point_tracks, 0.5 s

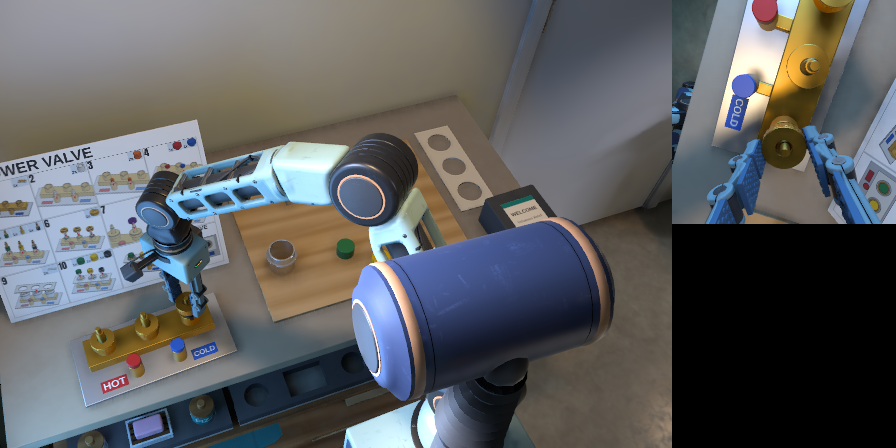R -270 135 1265, -5 61 79, -84 -45 29, 43. Base. Camera 1193, 5 -61 -79
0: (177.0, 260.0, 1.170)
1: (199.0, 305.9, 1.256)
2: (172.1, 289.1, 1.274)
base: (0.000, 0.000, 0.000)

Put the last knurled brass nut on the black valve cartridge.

0: (178.2, 263.9, 1.178)
1: (197.5, 307.8, 1.266)
2: (175.5, 294.0, 1.281)
